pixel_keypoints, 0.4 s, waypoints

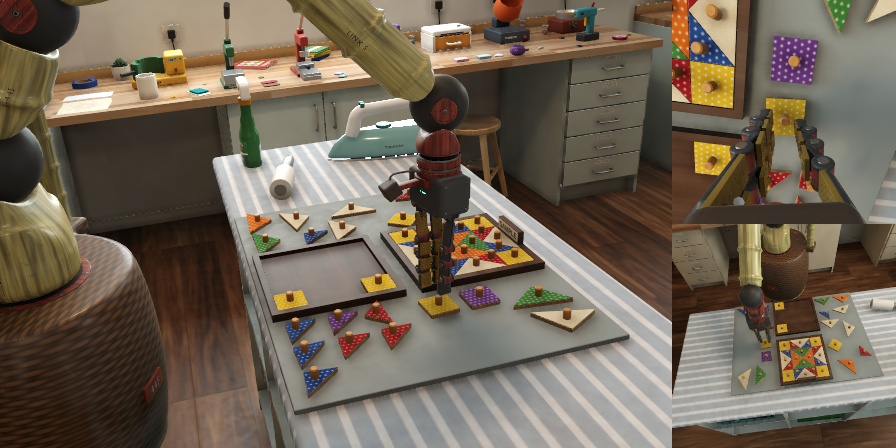R 160 84 1066, 6 91 41, 42 35 -83, 23. Base. Camera 597, -7 -91 -42

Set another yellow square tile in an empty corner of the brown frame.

R602489505595583504610601505 B500500500
